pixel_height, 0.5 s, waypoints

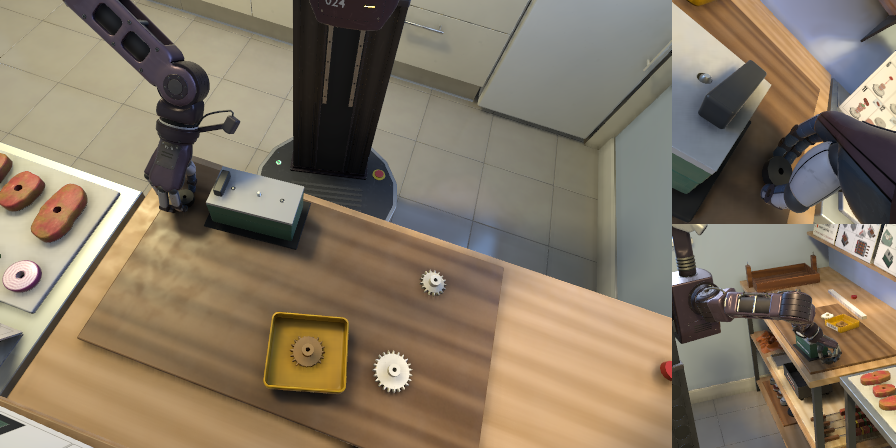R -211 638 385, 0 100 0, -34 0 -94, 28, tips 13 17 104, 20 57 105, 5 59 105, -8 34 55, -18 33 50. Base. Camera 665, 8 88 47, 100 -9 0

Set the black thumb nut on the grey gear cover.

R182188057500496500482t501512498i499496499m500493499r500500497l501500498 B500500500
